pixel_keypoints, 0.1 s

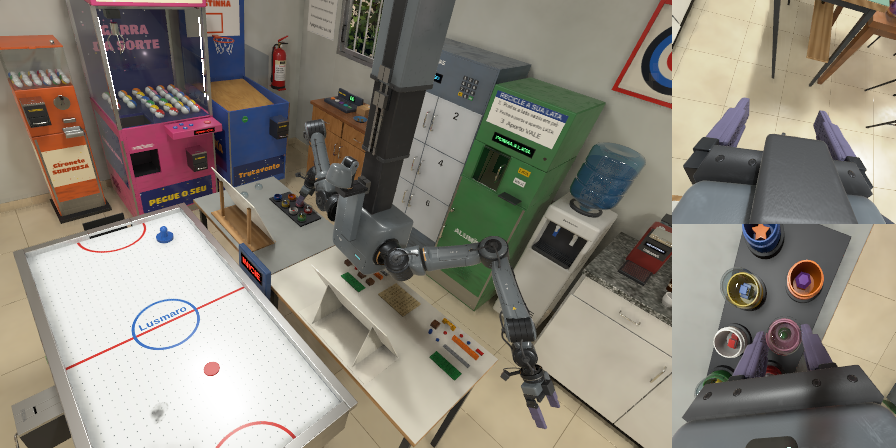R -208 -141 2272, -44 64 63, 33 -53 78, 48. L 667 597 1213, 38 92 4, -73 33 -60, 94. Base. Camera 1322, 13 -79 -60

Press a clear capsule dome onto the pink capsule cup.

R472442502463467505465461499 L695729500 B500500500
